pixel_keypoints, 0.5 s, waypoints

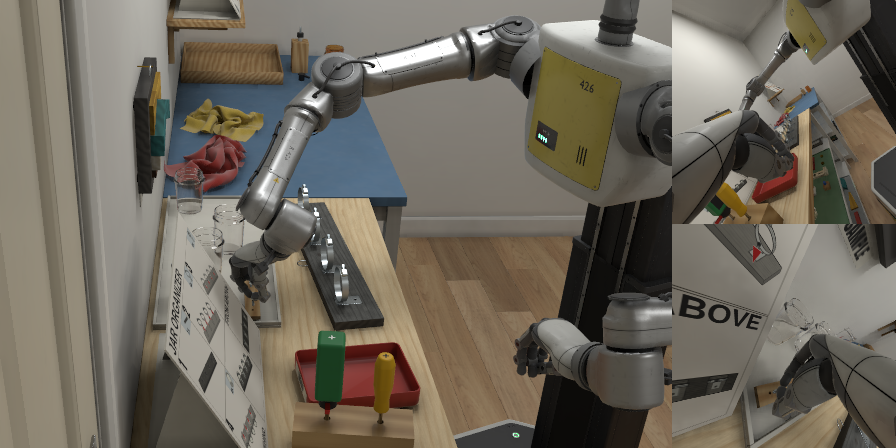R -165 145 1716, 5 82 57, -79 -32 52, 0, tips 18 42 123, 19 60 124, 7 47 74, -11 44 65. L 309 220 1306, -23 57 79, 30 81 -50, 0, tips 19 -53 132, 24 -61 136, 6 -49 132, -11 -55 131. Camera 968, 6 -89 -46

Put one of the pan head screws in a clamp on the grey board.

R418481494427558494420553494t500504499i501496498m500500500r500500500 L735659500704725499697703501t502479489i497519492m500502499r500500500
